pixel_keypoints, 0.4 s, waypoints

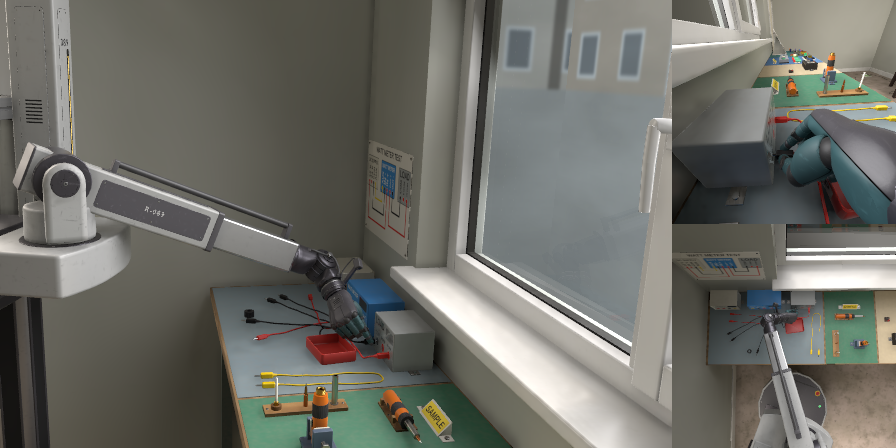R 84 278 1724, 62 78 9, -10 19 -98, 0, tips 11 49 118, 15 69 123, 6 33 71, -8 29 64, -17 30 57. Base. Camera 678, 4 -98 -22

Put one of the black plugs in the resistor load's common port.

R507611505537665504537669504t512536469i512446469m500500500r499500500l501500501 B500500500
